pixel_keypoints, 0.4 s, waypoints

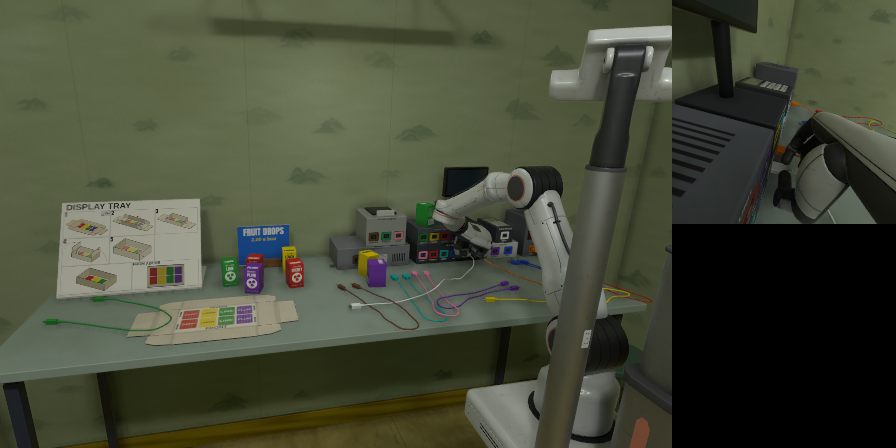R 508 122 1568, 2 74 67, 99 -12 10, 2, tips 21 50 154, 26 82 157, 9 64 89, -14 61 79, -31 59 72. Base. Camera 1391, 1 -96 -27

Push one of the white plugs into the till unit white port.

R636512505626546504633544505t500499500i500502500m500500500r500501499l501501500 B501500500
